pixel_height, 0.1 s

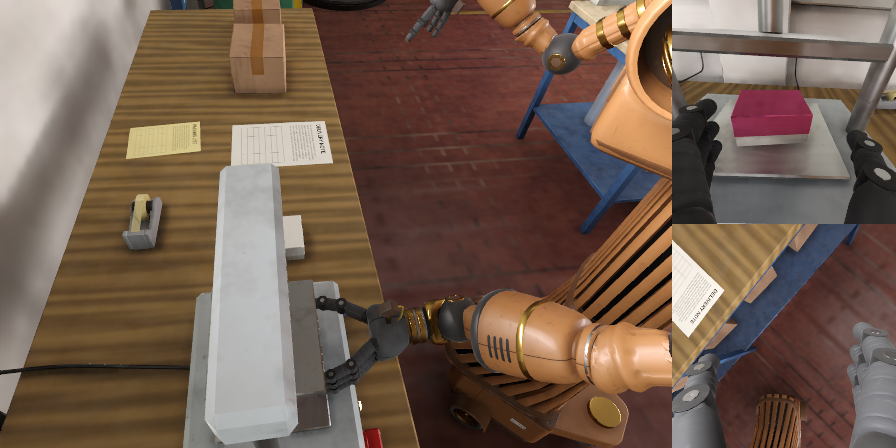R 277 542 1234, -40 91 10, 57 16 81, 126, tips 0 -75 145, 23 74 147, 0 74 147, -23 74 147. L 1 647 301, -98 14 -13, -13 2 99, 126, tips 0 73 145, 23 -72 146, 0 -72 146, -23 -72 146. Camera 807, 3 76 65, 100 -4 0

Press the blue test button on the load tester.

R420031265 L338319163499506500500i500500500m500500500r500500500
